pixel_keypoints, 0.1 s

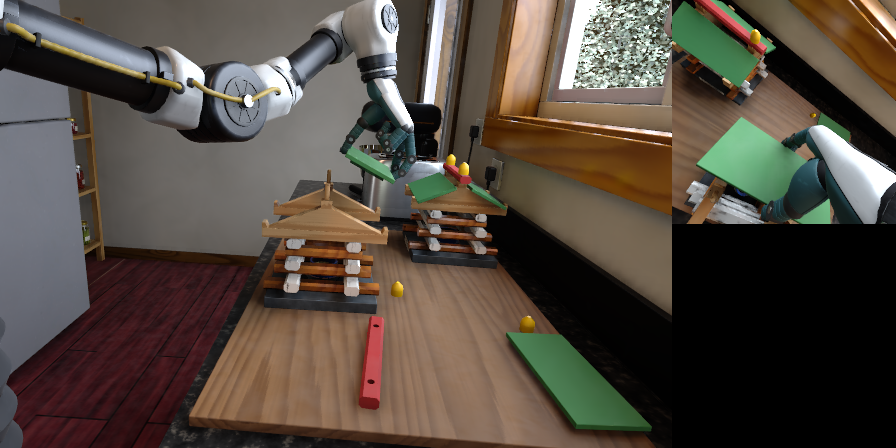R 62 -114 789, -46 84 28, 88 47 5, 84, tips 14 -2 125, 24 97 127, 7 96 125, -10 43 55, -22 42 51. Base. Camera 366, 6 -96 -28

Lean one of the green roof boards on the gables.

R567311501512386501555421500t500524501i499493502m500487499r500499500l500500500 B484485520
